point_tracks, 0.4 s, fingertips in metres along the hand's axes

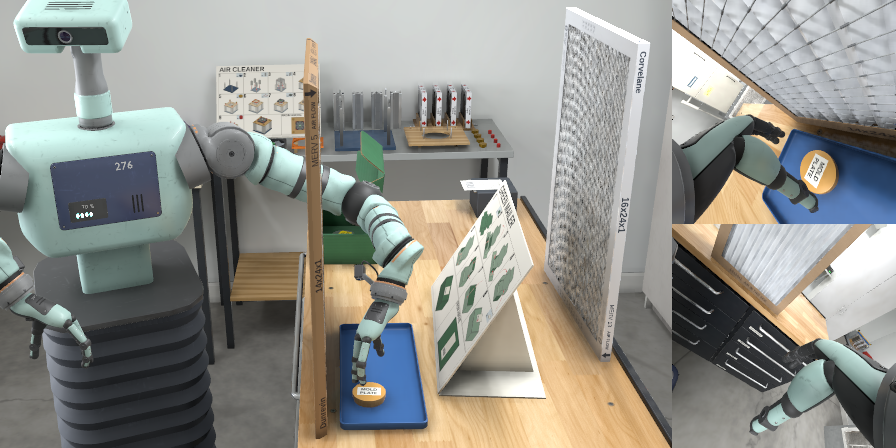R -441 211 1328, 2 92 39, 98 6 -19, 80, tips 13 -7 104, 18 85 105, 3 86 106. L 59 246 1454, 3 92 39, 45 -36 82, 81, tips 13 8 104, 18 -87 105, 3 -86 105. Base. Camera 1821, -2 -92 -39
0: (48.3, 287.9, 1.282)
1: (31.3, 351.8, 1.338)
2: (88.5, 357.5, 1.319)
3 thumb: (0.013, -0.007, 0.104)
4 index: (0.018, 0.085, 0.105)
5 middle: (0.003, 0.086, 0.106)
10: (367.9, 302.7, 1.408)
11: (380.4, 349.4, 1.496)
12: (356.3, 377.8, 1.413)
13 thumb: (0.013, 0.008, 0.104)
14 index: (0.018, -0.087, 0.105)
15 middle: (0.003, -0.086, 0.105)
base: (0.000, 0.000, 0.000)

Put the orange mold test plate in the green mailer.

0: (48.3, 287.7, 1.282)
1: (31.4, 351.7, 1.338)
2: (88.4, 357.4, 1.319)
3 thumb: (0.013, -0.007, 0.105)
5 middle: (0.003, 0.086, 0.105)
10: (367.2, 311.1, 1.418)
11: (378.6, 357.8, 1.503)
12: (356.7, 384.6, 1.425)
13 thumb: (0.013, 0.004, 0.105)
14 index: (0.018, -0.082, 0.106)
15 middle: (0.003, -0.082, 0.105)
